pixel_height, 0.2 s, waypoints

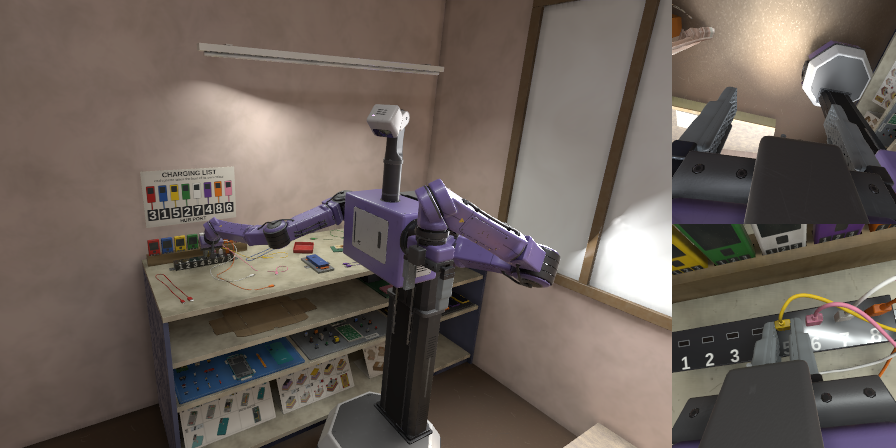R -561 700 1703, -34 77 54, 85 1 52, 15. L 210 404 793, 0 100 0, -51 0 86, 94. Base. Camera 753, 1 30 95, 100 -4 0

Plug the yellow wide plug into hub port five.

R207252055499500500485 L423292350500500500500 B501500500
